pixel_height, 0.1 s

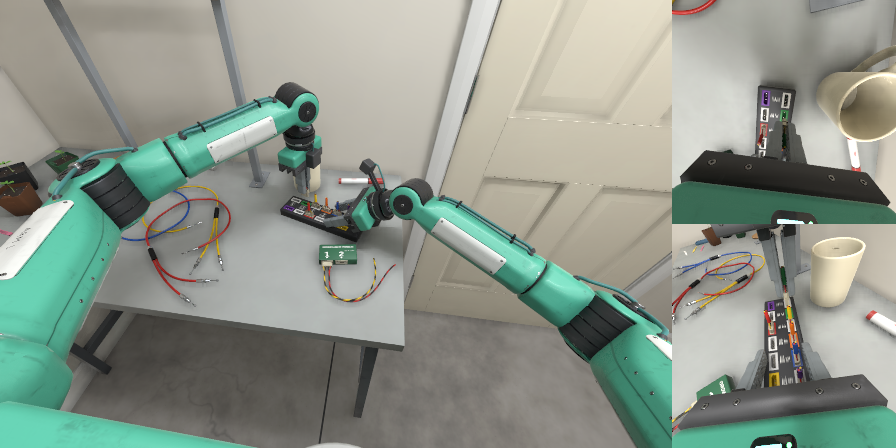R -3 496 529, -74 56 37, 45 0 89, 52. L -81 455 587, -1 100 0, 50 0 87, 6. Camera 531, 0 71 71, 100 0 0

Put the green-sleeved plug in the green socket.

R334217025499500498500 L303192057500494500494
